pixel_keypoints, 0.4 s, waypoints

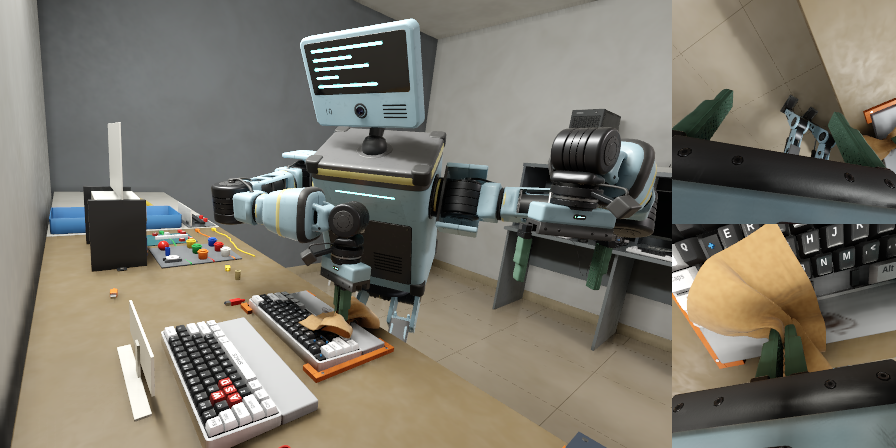R 11 194 736, -8 98 19, -60 -20 78, 5. L 369 89 572, -9 98 19, -99 -10 6, 110. Base. Camera 375, 9 -98 -20

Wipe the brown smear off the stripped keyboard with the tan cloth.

R507555507504636511500631504 L733473499 B500500500
